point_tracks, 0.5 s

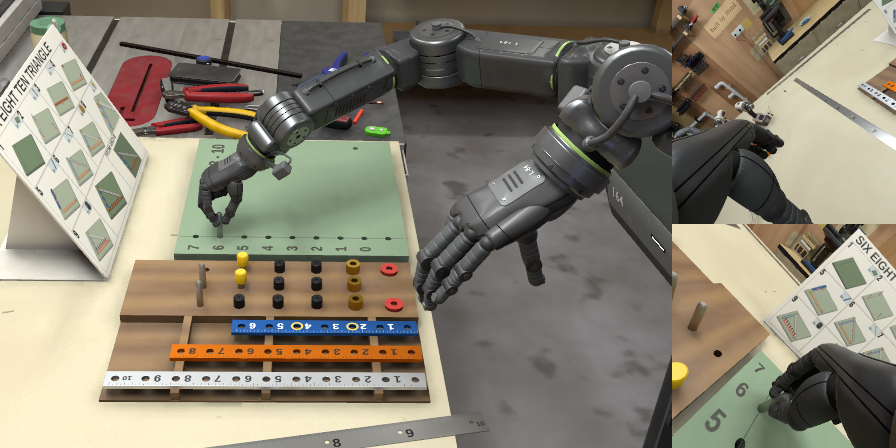R -190 -10 1423, -10 83 54, -99 -2 -15, 1, tips 12 31 104, 20 46 105, 5 45 105, -9 36 47, -18 35 43. L 123 48 737, -3 84 54, 98 -7 16, 81, tips 13 10 103, 18 -89 104, 3 -90 105, -11 -90 102, -24 -88 86. Base. Camera 829, 3 -84 -54
0: (221.1, 152.9, 1.357)
1: (225.7, 217.3, 1.424)
2: (212.6, 217.0, 1.421)
3: (0.012, 0.031, 0.104)
4: (0.020, 0.046, 0.105)
5: (0.005, 0.045, 0.105)
6: (-0.009, 0.036, 0.047)
7: (-0.018, 0.035, 0.043)
10: (498.7, 154.5, 0.672)
11: (535.9, 274.4, 0.745)
12: (422.5, 284.0, 0.729)
13: (0.013, 0.010, 0.103)
14: (0.018, -0.089, 0.104)
15: (0.003, -0.090, 0.105)
16: (-0.011, -0.090, 0.102)
17: (-0.024, -0.088, 0.086)
base: (0.000, 0.000, 0.000)

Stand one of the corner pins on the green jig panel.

0: (221.3, 156.7, 1.361)
1: (225.5, 220.7, 1.428)
2: (213.2, 220.5, 1.425)
3: (0.013, 0.038, 0.102)
4: (0.019, 0.042, 0.104)
5: (0.005, 0.041, 0.104)
6: (-0.008, 0.035, 0.047)
10: (498.6, 154.7, 0.672)
11: (535.8, 274.7, 0.745)
12: (422.3, 284.2, 0.729)
